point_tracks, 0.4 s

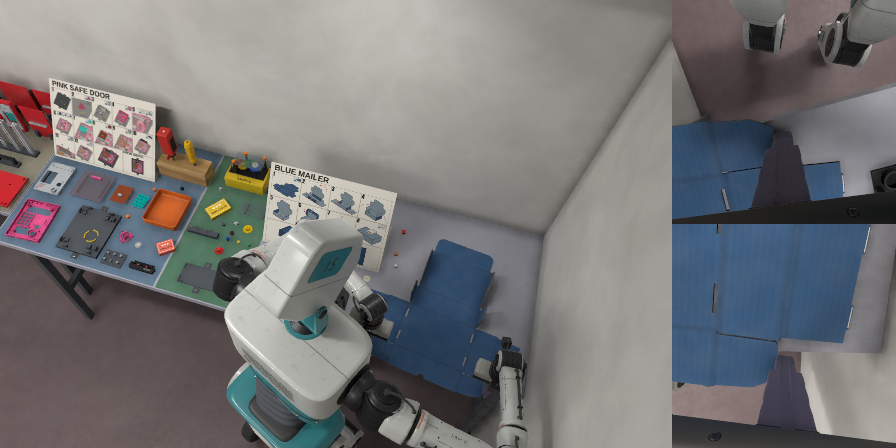R 451 502 1687, -1 54 84, 91 35 -21, 0. L 95 367 1766, -3 53 85, -91 -36 19, 0. Base. Camera 1696, 2 -54 -84
0: (495.2, 377.8, 1.586)
1: (481.9, 388.7, 1.689)
2: (488.4, 391.4, 1.685)
10: (368.4, 325.2, 1.665)
11: (362.3, 338.3, 1.768)
12: (368.1, 340.8, 1.764)
base: (0.000, 0.000, 0.000)

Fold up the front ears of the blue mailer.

0: (494.2, 373.5, 1.567)
1: (480.5, 384.6, 1.670)
2: (487.2, 387.4, 1.666)
10: (371.8, 322.8, 1.642)
11: (365.7, 336.4, 1.745)
12: (371.8, 339.0, 1.741)
